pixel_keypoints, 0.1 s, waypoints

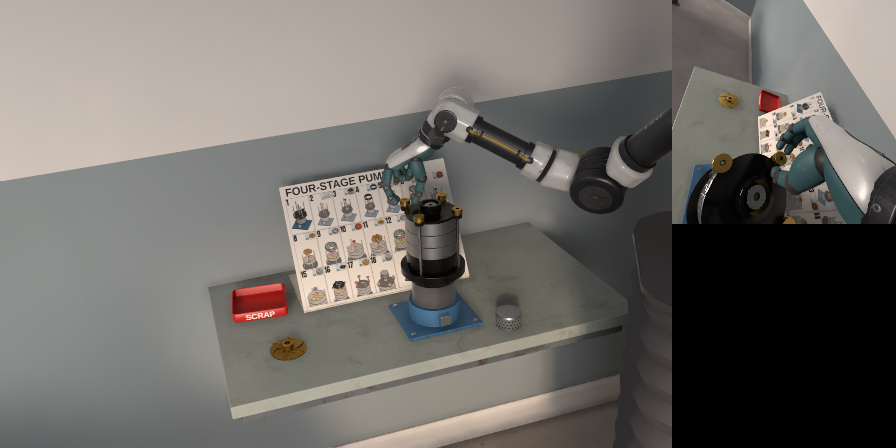R 148 -55 1488, 9 90 42, -95 -5 30, 26, tips 15 26 124, 24 67 125, 6 68 125, -10 39 63, -22 40 56. Base. Camera 880, -9 -90 -43

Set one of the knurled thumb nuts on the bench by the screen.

R564382501575466492559456510t499500500i500499500m500500500r500501503l500500501 B500501500
